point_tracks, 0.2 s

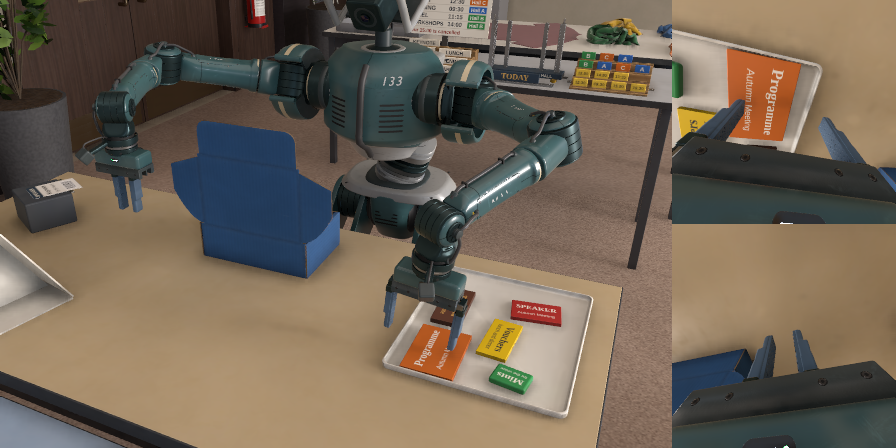R -431 -42 1378, 0 89 45, -92 -18 36, 26. L 144 181 1122, -9 88 47, -89 -28 36, 104. Base. Camera 709, -1 -89 -45
0: (121.0, 149.1, 1.324)
1: (138.3, 205.0, 1.370)
2: (120.7, 201.3, 1.386)
10: (430.0, 269.9, 1.065)
11: (385.7, 317.1, 1.144)
12: (454.0, 341.7, 1.100)
base: (0.000, 0.000, 0.000)

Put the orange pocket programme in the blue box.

0: (121.0, 149.1, 1.324)
1: (138.2, 205.0, 1.369)
2: (120.7, 201.3, 1.386)
10: (442.0, 268.8, 1.055)
11: (401.8, 320.9, 1.133)
12: (472.4, 340.7, 1.083)
